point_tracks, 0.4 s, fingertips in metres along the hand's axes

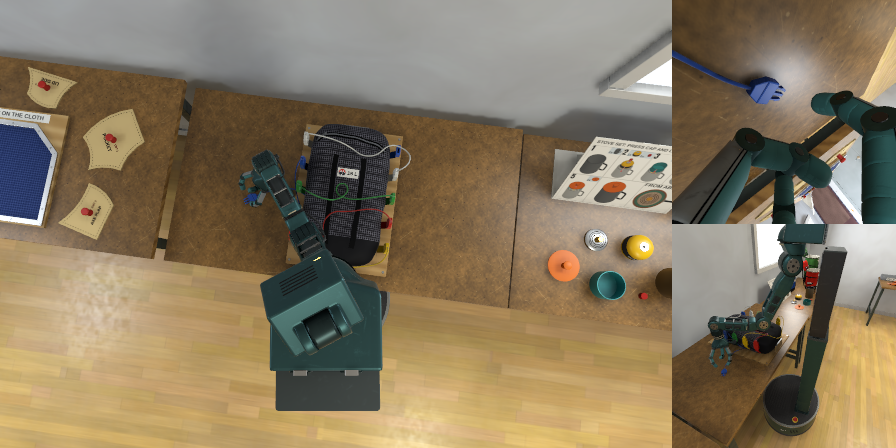R -293 -108 1488, -54 42 72, -66 31 -68, 52, tips 0 30 106, 32 18 153, -32 19 153. Base. Camera 1524, -1 -12 -99
0: (266.3, 175.2, 1.401)
1: (259.8, 189.8, 1.512)
2: (243.4, 195.2, 1.463)
3 thumb: (0.000, 0.030, 0.106)
4 index: (0.032, 0.018, 0.153)
5 middle: (-0.032, 0.019, 0.153)
base: (0.000, 0.000, 0.000)

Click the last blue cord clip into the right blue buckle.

0: (269.0, 179.5, 1.444)
1: (262.1, 192.2, 1.556)
2: (245.6, 196.6, 1.507)
3 thumb: (0.000, 0.029, 0.106)
